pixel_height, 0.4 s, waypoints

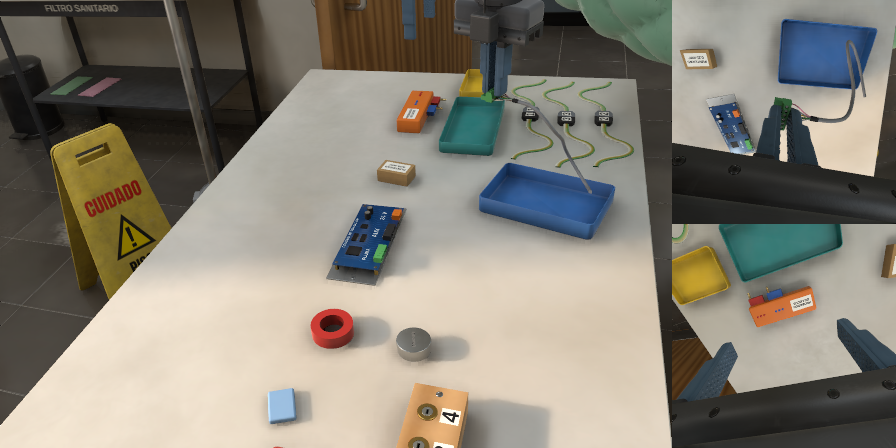R 118 402 1206, 0 100 0, -40 0 -92, 110. L 190 393 871, 0 100 0, 74 0 -68, 9. Camera 607, -6 58 82, 99 10 0

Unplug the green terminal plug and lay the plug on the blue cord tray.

R419020205500500500500 L506160076500516500492
